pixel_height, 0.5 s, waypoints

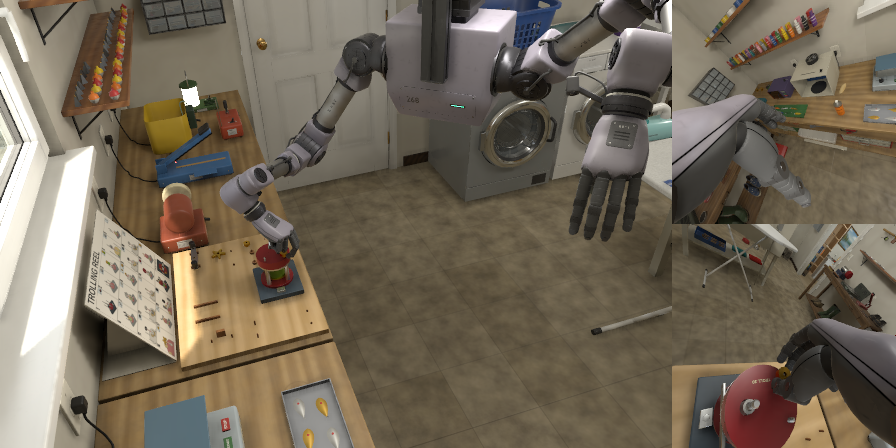R -218 973 1221, 0 100 0, 94 0 -34, 21, tips 16 31 123, 23 70 125, 5 65 125, -12 41 58, -27 39 53. L 347 492 682, 0 100 0, 48 0 88, 96, tips 15 12 123, 26 -105 124, 5 -106 125, -16 -106 122, -40 -102 103. Base. Camera 1127, -4 59 81, 100 7 0

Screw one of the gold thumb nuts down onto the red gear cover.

R283250154500500500504t499497501i500500501m500496500r500499508l500499506 L588206635 B500500500
